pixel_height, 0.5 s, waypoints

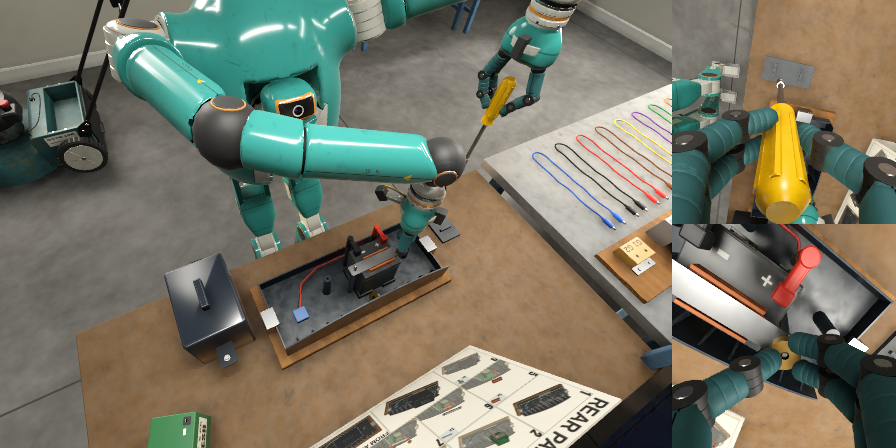R 176 583 351, 1 100 1, 41 -2 91, 5, tips 0 -10 142, 12 11 144, -12 13 145. L 326 377 532, 0 100 0, 61 0 -79, 13, tips 0 16 145, 12 -12 145, -12 -16 146. Base. Camera 742, 5 83 55, 100 -6 0

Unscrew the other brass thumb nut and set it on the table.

R405241156500368501504t500495502i500505501m500502500 L498103365500500500487t500479490i500513494m500521491 B500500500
